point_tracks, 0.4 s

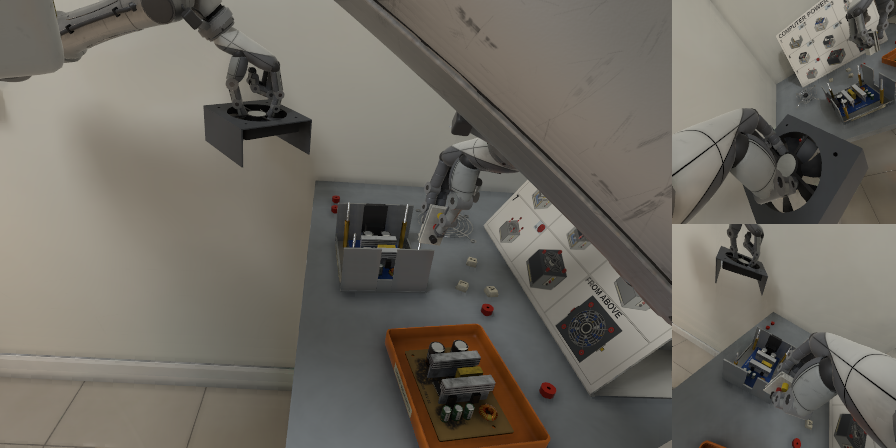R 143 -4 590, -25 85 47, -7 -50 86, 13, tips 16 36 134, 26 64 135, 7 65 135, -11 47 60. L -148 -212 800, -7 86 50, -96 8 -28, 22, tips 14 -24 134, 16 -75 135, 7 -49 67, -11 -47 60. Base. Camera 438, 7 -86 -50
0: (472.0, 139.5, 0.534)
1: (440.8, 226.4, 0.576)
2: (434.2, 214.7, 0.605)
3: (0.016, 0.036, 0.134)
4: (0.026, 0.064, 0.135)
5: (0.007, 0.065, 0.135)
6: (-0.011, 0.047, 0.060)
10: (255.1, 42.3, 0.740)
11: (245.2, 110.8, 0.794)
12: (267.6, 110.6, 0.806)
13: (0.014, -0.024, 0.134)
14: (0.016, -0.075, 0.135)
15: (0.007, -0.049, 0.067)
16: (-0.011, -0.047, 0.060)
base: (0.000, 0.000, 0.000)

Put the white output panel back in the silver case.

0: (434.9, 143.7, 0.563)
1: (402.4, 222.6, 0.611)
2: (399.7, 215.8, 0.628)
3: (0.018, 0.055, 0.127)
4: (0.023, 0.054, 0.132)
5: (0.007, 0.056, 0.131)
10: (254.8, 41.7, 0.740)
11: (249.1, 110.3, 0.796)
12: (263.4, 110.1, 0.803)
13: (0.005, -0.053, 0.124)
14: (0.020, -0.048, 0.125)
15: (0.007, -0.048, 0.068)
